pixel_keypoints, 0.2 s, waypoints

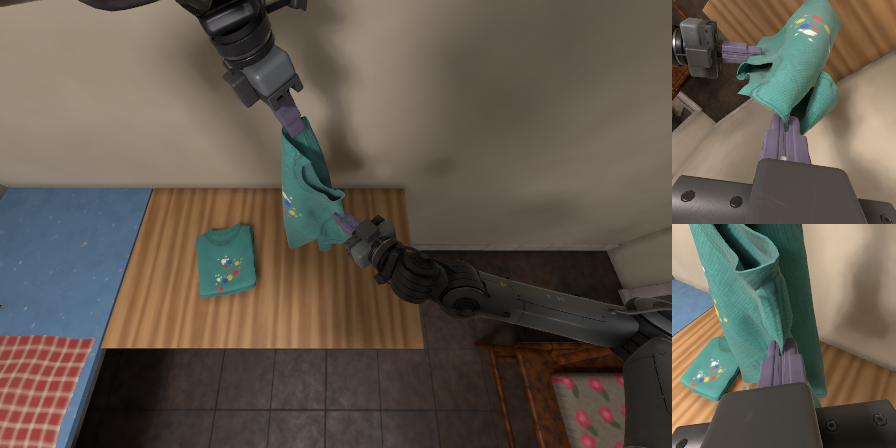R 11 -14 579, -60 -51 62, 76 -60 24, 3. L -68 -158 417, 26 39 88, -62 -63 47, 2. Base. Head 0 66. Camera 926, 0 -41 -91

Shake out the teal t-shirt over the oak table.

R557513482511484492516477490 L413246513450351507458355515 B500500500 E497500
